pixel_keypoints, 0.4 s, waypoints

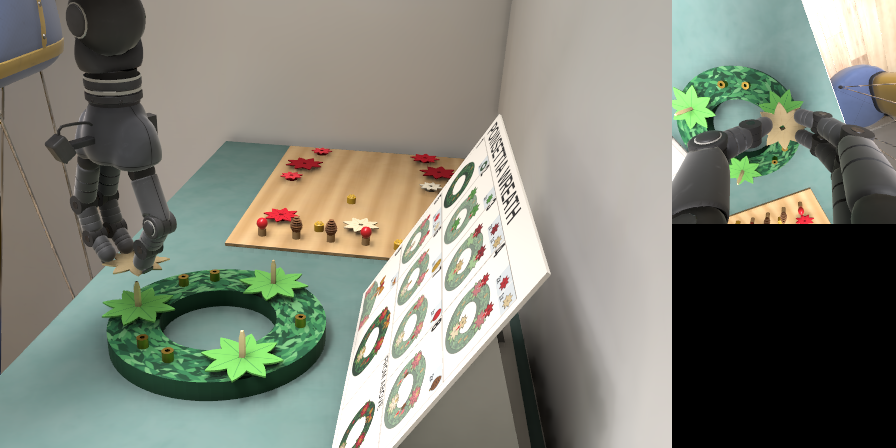R -243 29 841, -3 91 40, -79 -27 55, 28, tips 0 -27 176, 15 22 177, -15 27 178. Base. Camera 476, 3 -92 -40

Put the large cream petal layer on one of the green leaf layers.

R283404500300555503283542494t500505499i500500500m500495499 B500500500
